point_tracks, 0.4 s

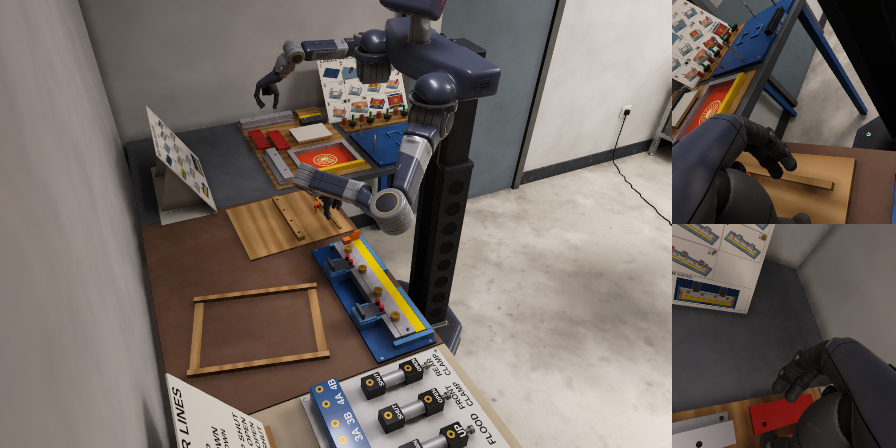R -262 -460 1896, 1 80 60, -96 -16 23, 35, tips 15 22 124, 24 72 125, 6 72 125, -10 40 66, -22 39 59. L -11 -45 1593, 5 74 67, -43 62 -65, 39, tips 15 -17 124, 24 -70 126, 6 -71 125, -10 -40 66, -22 -39 60. Base. Camera 1014, -1 -80 -60
0: (264.2, 73.2, 1.824)
1: (273.8, 104.6, 1.890)
2: (260.6, 103.1, 1.902)
3: (0.015, 0.022, 0.124)
4: (0.024, 0.072, 0.125)
5: (0.006, 0.072, 0.125)
6: (-0.010, 0.040, 0.066)
7: (-0.022, 0.039, 0.059)
10: (329.5, 179.7, 1.513)
11: (327.8, 214.8, 1.574)
12: (335.6, 203.8, 1.613)
13: (0.015, -0.017, 0.124)
14: (0.024, -0.070, 0.126)
15: (0.006, -0.071, 0.125)
16: (-0.010, -0.040, 0.066)
17: (-0.022, -0.039, 0.060)
base: (0.000, 0.000, 0.000)

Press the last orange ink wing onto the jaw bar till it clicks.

0: (264.2, 73.3, 1.824)
1: (273.8, 104.6, 1.890)
2: (260.7, 103.1, 1.903)
3: (0.014, 0.021, 0.124)
6: (-0.010, 0.041, 0.065)
10: (320.8, 170.1, 1.566)
11: (318.9, 202.8, 1.634)
12: (330.3, 196.8, 1.653)
13: (0.016, -0.026, 0.123)
14: (0.023, -0.066, 0.125)
15: (0.006, -0.066, 0.124)
16: (-0.010, -0.040, 0.065)
17: (-0.021, -0.039, 0.060)
